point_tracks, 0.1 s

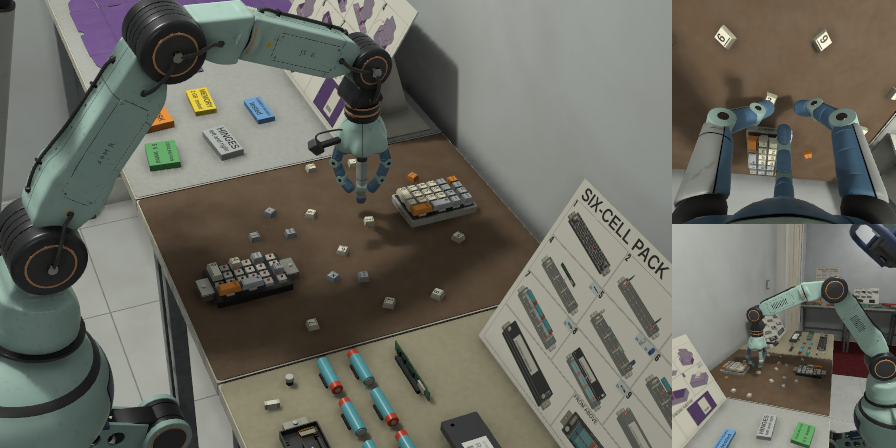R 43 -62 1955, 0 80 60, 0 -60 80, 27, tips 0 -22 147, 19 11 147, -19 11 147. Base. Camera 1199, 1 -80 -61
0: (360.9, 129.0, 1.883)
1: (360.1, 195.3, 1.936)
2: (359.7, 179.9, 1.974)
3: (0.000, -0.022, 0.147)
4: (0.019, 0.011, 0.147)
5: (-0.019, 0.011, 0.147)
base: (0.000, 0.000, 0.000)

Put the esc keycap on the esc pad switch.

0: (382.4, 114.8, 1.920)
1: (380.6, 180.1, 1.974)
2: (381.4, 165.1, 2.011)
3: (0.000, -0.021, 0.146)
4: (0.019, 0.010, 0.146)
5: (-0.019, 0.011, 0.146)
